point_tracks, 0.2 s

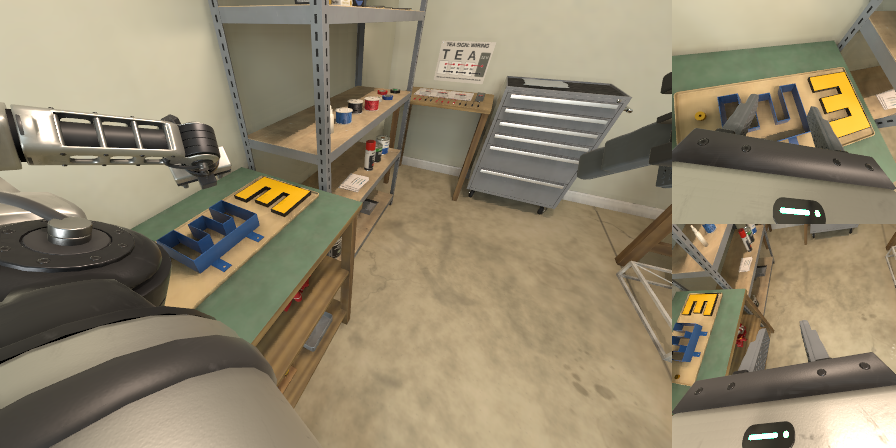R 230 -43 189, 18 2 98, 97 16 -18, 44. L -329 -113 614, -44 11 89, 81 -38 45, 69. Base. Head 44 40. Camera 525, 0 -77 -64
0: (1062.0, 65.6, 0.071)
1: (589.0, 161.9, 0.195)
2: (688.9, 171.5, 0.184)
10: (199.2, 161.2, 0.507)
11: (219.8, 172.1, 0.634)
12: (181.8, 182.8, 0.594)
base: (0.000, 0.000, 0.000)
head: (0.764, 0.692)

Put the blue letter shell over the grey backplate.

10: (200.5, 170.7, 0.542)
11: (213.5, 180.4, 0.665)
12: (178.5, 193.2, 0.617)
